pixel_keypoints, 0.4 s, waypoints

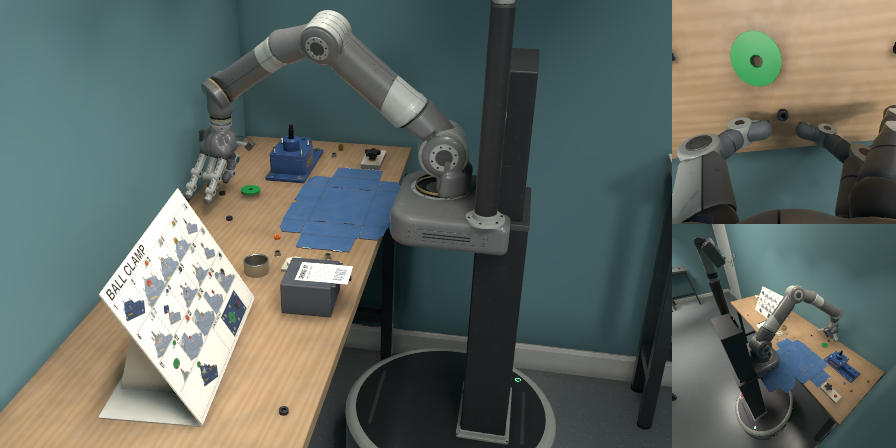R -326 -113 2252, -6 88 48, -39 42 -82, 29, tips 0 -27 158, 30 125 157, 0 25 160, -30 124 157. Base. Camera 953, -1 -89 -45

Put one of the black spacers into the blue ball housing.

R386393505389446503382455506t500500499i500500500m500500500r500500500 B500500500
